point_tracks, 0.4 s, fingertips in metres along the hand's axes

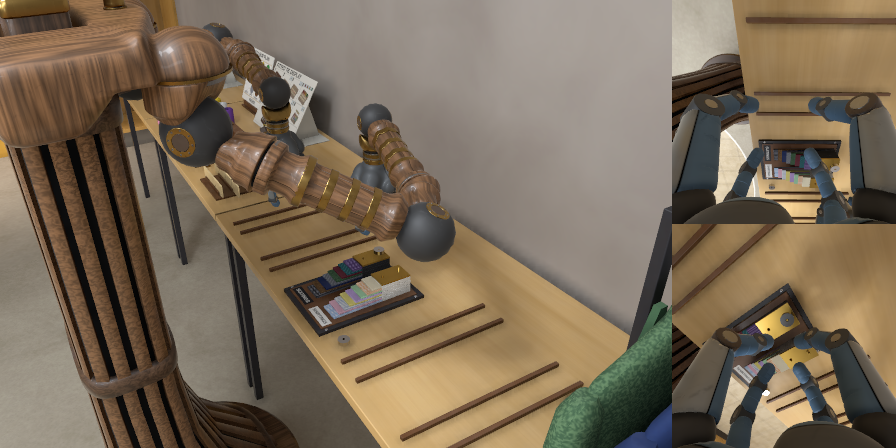R 104 1 1524, 4 87 50, 64 36 -68, 47, tips 0 -34 179, 34 0 178, 0 33 179, -33 0 178. L -146 -93 1647, 4 87 49, 29 -48 83, 100, tips 0 60 179, 60 0 179, 0 -60 179, -60 0 179. Base. Camera 928, -4 -87 -49
0: (374.3, 181.7, 1.464)
1: (366.1, 218.8, 1.547)
2: (383.8, 228.0, 1.501)
3 thumb: (0.000, -0.034, 0.179)
4 index: (0.034, 0.000, 0.178)
5 middle: (0.000, 0.033, 0.179)
6 ring: (-0.033, 0.000, 0.178)
10: (279.3, 150.3, 1.588)
11: (290.6, 181.1, 1.696)
12: (275.0, 199.6, 1.597)
13 thumb: (0.000, 0.060, 0.179)
14 index: (0.060, 0.000, 0.179)
15 middle: (0.000, -0.060, 0.179)
16 ring: (-0.060, 0.000, 0.179)
base: (0.000, 0.000, 0.000)

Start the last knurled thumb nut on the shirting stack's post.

0: (367.6, 200.7, 1.425)
1: (355.4, 241.0, 1.494)
2: (381.0, 244.3, 1.475)
3 thumb: (0.000, -0.034, 0.178)
5 middle: (0.001, 0.033, 0.178)
10: (279.4, 150.3, 1.587)
11: (290.7, 181.1, 1.696)
12: (275.1, 199.6, 1.596)
